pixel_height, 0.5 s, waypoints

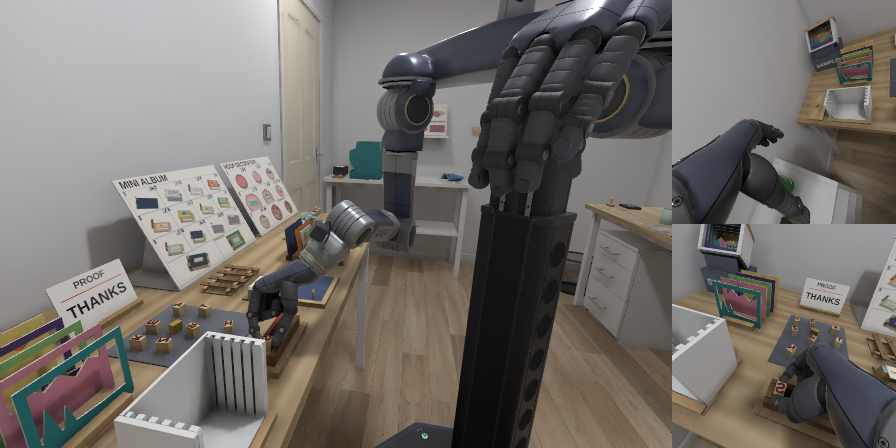R -109 333 503, -11 87 -48, -97 0 22, 7, tips 16 32 124, 16 64 125, 6 45 63, -10 43 56, -22 42 51. L 152 25 263, 0 100 0, 84 0 55, 96, tips 15 12 123, 21 -106 124, 4 -106 125, -13 -107 122, -28 -104 102. Base. Camera 384, 0 26 97, 100 -2 0

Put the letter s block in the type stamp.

R266337050500500500493t502516495i502483494m500500500r500500500l500500500 L534167359500500500500 B500500500
